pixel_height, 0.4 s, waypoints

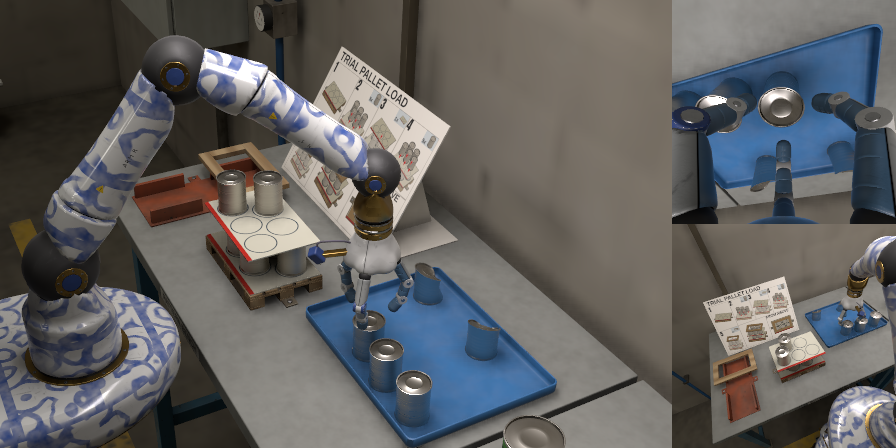R 63 950 1212, -1 100 0, 30 0 95, 63, tips 0 -39 146, 34 20 146, -34 19 146. Base. Camera 1048, 0 55 84, 100 -1 0

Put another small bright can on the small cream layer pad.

R368322066500500500505t500497500i502501500m498502500 B500500500
